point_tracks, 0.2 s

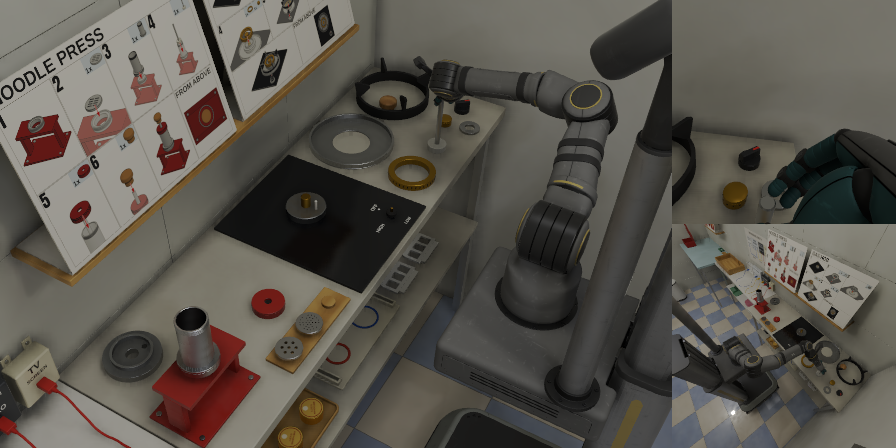R 251 -289 1825, -30 32 90, 82 -39 42, 22, tips 13 22 104, 18 56 106, 4 57 105. Base. Camera 1186, 0 -73 -69
0: (466.4, 73.1, 1.718)
1: (436.0, 101.6, 1.816)
2: (450.0, 95.8, 1.834)
3: (0.013, 0.022, 0.104)
4: (0.018, 0.056, 0.106)
5: (0.004, 0.057, 0.105)
base: (0.000, 0.000, 0.000)

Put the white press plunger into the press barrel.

0: (465.3, 73.7, 1.721)
1: (436.4, 101.6, 1.821)
2: (447.6, 96.9, 1.835)
3: (0.013, 0.026, 0.104)
4: (0.018, 0.050, 0.106)
5: (0.004, 0.052, 0.105)
